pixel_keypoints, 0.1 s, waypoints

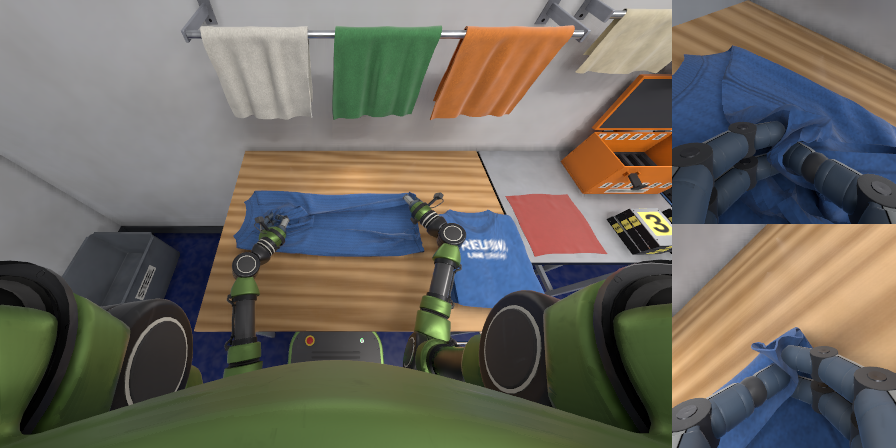R 292 -94 864, 0 -45 89, 83 50 26, 0, tips 0 -4 141, 12 7 144, -12 6 144. L -218 -24 814, -13 -56 82, 94 -34 -8, 0, tips 0 4 140, 12 -8 144, -12 -6 144. Base. Head 0 60. Camera 1558, 0 -50 -87

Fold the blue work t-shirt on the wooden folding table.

R585486496t500516492i500486494m500485493 L436522499t500483490i500517492m500515492 B500500500 E504498
